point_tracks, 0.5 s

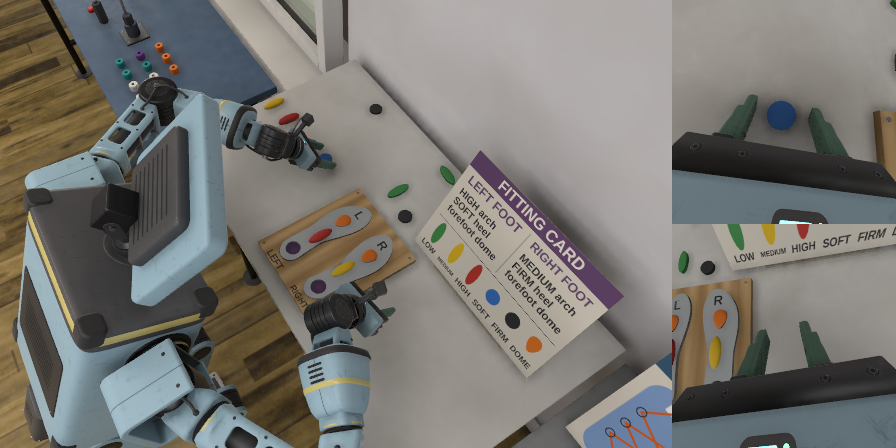R 101 175 1211, 55 1 83, 63 65 -42, 39. L -30 -190 1544, 63 8 77, 47 76 -46, 66. Base. Camera 1237, -3 -52 -85
0: (352.1, 309.3, 1.111)
1: (372.0, 293.2, 1.224)
2: (390.0, 312.6, 1.199)
10: (294.6, 146.9, 1.452)
11: (331.3, 165.7, 1.525)
12: (317.3, 144.1, 1.564)
base: (0.000, 0.000, 0.000)

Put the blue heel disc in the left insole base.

0: (352.1, 309.3, 1.111)
1: (372.0, 293.2, 1.224)
2: (389.9, 312.6, 1.198)
10: (294.7, 147.3, 1.453)
11: (328.2, 161.2, 1.535)
12: (320.4, 149.2, 1.556)
